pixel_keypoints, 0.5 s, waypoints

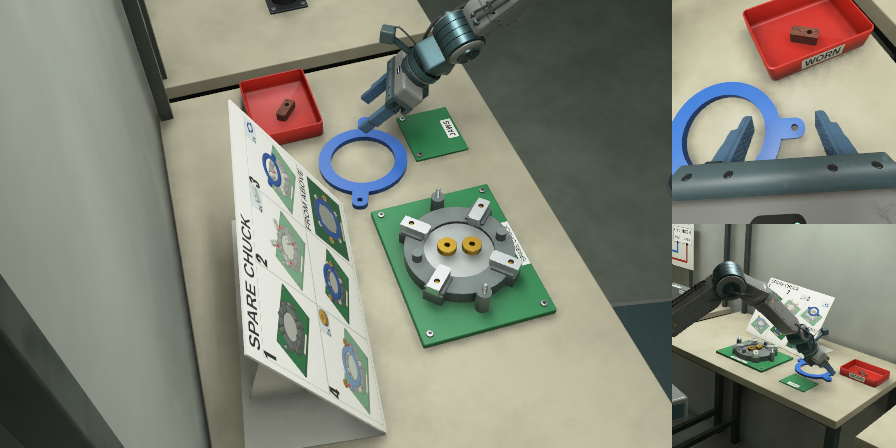R 58 -207 1327, -64 45 62, 7 -77 63, 70. Base. Camera 938, -6 -64 -77

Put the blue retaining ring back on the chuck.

R574294518527374517530325517 B500500500
